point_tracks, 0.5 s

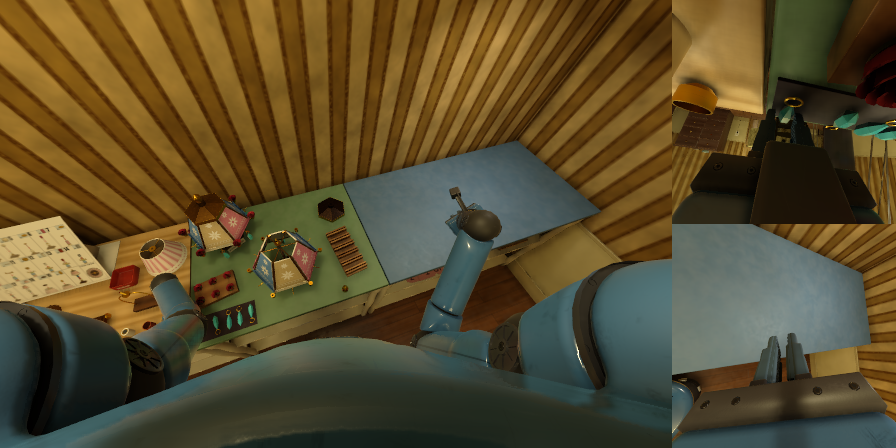R 401 -24 737, 28 -13 95, 75 -59 -30, 13. L -521 405 821, 23 92 33, 93 -30 19, 25. Base. Camera 934, 0 -54 -84
0: (467.4, 219.8, 0.622)
1: (452.4, 218.6, 0.742)
2: (461.6, 212.7, 0.732)
10: (178.0, 307.6, 0.782)
11: (199.4, 331.1, 0.825)
12: (186.5, 336.0, 0.817)
base: (0.000, 0.000, 0.000)

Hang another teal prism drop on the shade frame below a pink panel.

0: (467.3, 219.8, 0.622)
1: (452.4, 218.6, 0.742)
2: (461.5, 212.7, 0.732)
10: (177.7, 307.1, 0.778)
11: (197.3, 331.5, 0.821)
12: (188.1, 334.9, 0.815)
